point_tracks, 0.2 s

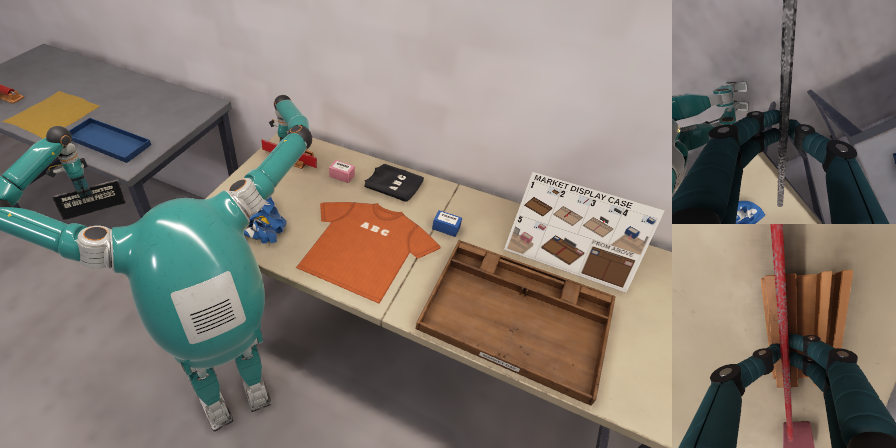R -212 -326 2187, 2 71 71, 48 -62 61, 2, tips 0 -9 145, 12 10 146, -12 10 147. L -891 -114 1761, 1 71 71, -47 -62 63, 2, tips 0 9 145, 12 -10 146, -12 -10 146. Base. Camera 2176, -1 -71 -71
0: (284.5, 126.4, 2.102)
1: (285.6, 150.7, 2.180)
2: (288.3, 148.0, 2.194)
3: (0.000, -0.009, 0.145)
4: (0.012, 0.010, 0.146)
5: (-0.012, 0.010, 0.147)
10: (71.8, 164.2, 1.676)
11: (84.3, 189.1, 1.768)
12: (85.2, 192.7, 1.754)
13: (0.000, 0.009, 0.145)
14: (0.012, -0.010, 0.146)
15: (-0.012, -0.010, 0.146)
base: (0.000, 0.000, 0.000)

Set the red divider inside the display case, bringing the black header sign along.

0: (284.2, 122.8, 2.090)
1: (285.4, 147.2, 2.168)
2: (287.9, 144.8, 2.180)
3: (0.000, 0.017, 0.130)
4: (0.012, -0.010, 0.137)
5: (-0.012, -0.012, 0.136)
10: (71.6, 164.2, 1.675)
11: (84.2, 189.2, 1.766)
12: (85.1, 192.5, 1.754)
13: (0.000, -0.014, 0.133)
14: (0.012, 0.009, 0.136)
15: (-0.012, 0.010, 0.135)
